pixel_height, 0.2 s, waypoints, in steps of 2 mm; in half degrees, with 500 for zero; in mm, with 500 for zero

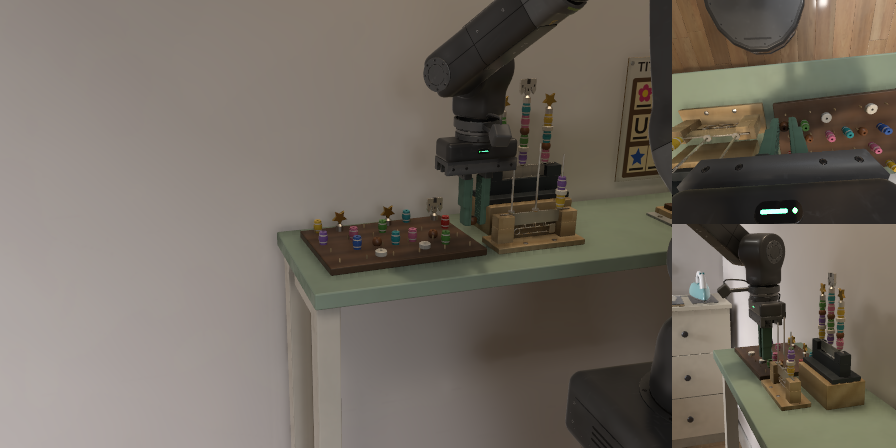R 204 362 1080, 0 100 1, -96 0 -27, 13. Camera 1262, 0 33 95, 100 1 0

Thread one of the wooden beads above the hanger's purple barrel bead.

R480183475500501500496
